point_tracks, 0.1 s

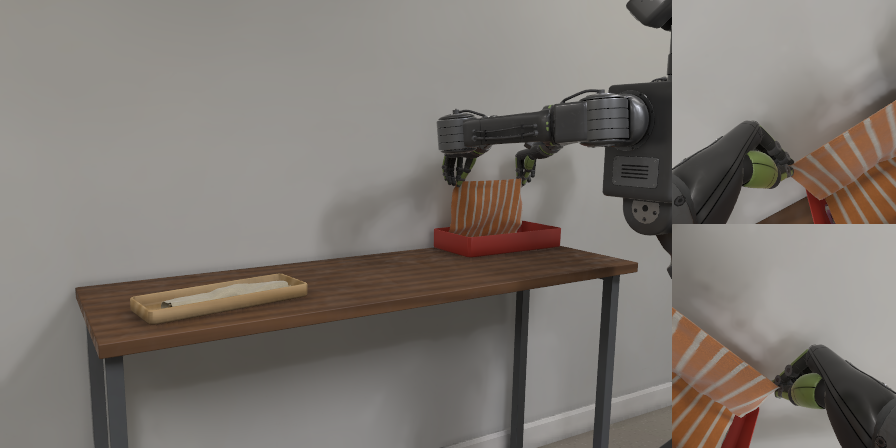R 596 -138 2004, -4 88 47, -44 -43 79, 0, tips 14 44 125, 27 49 125, 4 50 126, -13 47 122, -27 49 109. L 365 -128 1880, -14 90 42, 45 44 -78, 0, tips 14 -41 125, 20 -50 125, 4 -48 126, -13 -47 122, -28 -49 109. Base. Camera 376, 0 -99 -16
0: (528.3, 144.4, 1.948)
1: (523.6, 181.0, 1.996)
2: (519.4, 178.6, 2.012)
3: (0.014, 0.044, 0.125)
4: (0.027, 0.049, 0.125)
5: (0.004, 0.050, 0.126)
6: (-0.013, 0.047, 0.122)
7: (-0.027, 0.049, 0.109)
10: (466.1, 142.3, 1.830)
11: (458.9, 181.6, 1.872)
12: (454.8, 179.0, 1.888)
13: (0.014, -0.041, 0.125)
14: (0.020, -0.050, 0.125)
15: (0.004, -0.048, 0.126)
16: (-0.013, -0.047, 0.122)
17: (-0.028, -0.049, 0.109)
base: (0.000, 0.000, 0.000)

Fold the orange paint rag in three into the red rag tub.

0: (529.3, 146.9, 1.945)
1: (526.1, 184.1, 1.988)
2: (521.7, 182.0, 2.004)
3: (0.018, 0.070, 0.114)
4: (0.019, 0.035, 0.119)
5: (0.005, 0.042, 0.122)
10: (466.9, 145.0, 1.828)
11: (461.1, 185.0, 1.865)
12: (456.9, 182.7, 1.881)
13: (0.018, -0.067, 0.114)
14: (0.019, -0.036, 0.120)
15: (0.005, -0.041, 0.122)
17: (-0.028, -0.050, 0.109)
